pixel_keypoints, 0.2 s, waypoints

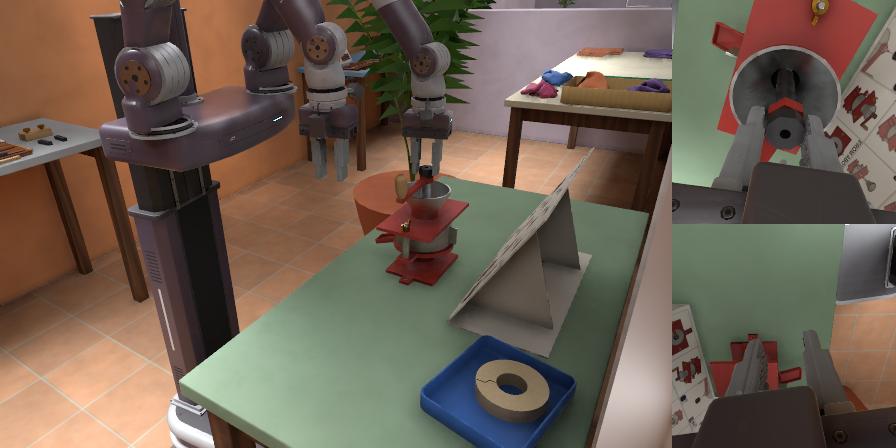R -8 -96 912, 5 89 45, -91 -15 40, 32. L 195 -121 1071, 4 90 44, 92 13 -36, 33. Base. Camera 622, -4 -89 -44

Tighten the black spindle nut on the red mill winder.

R491325500 L590333500593416506583415494 B500500500
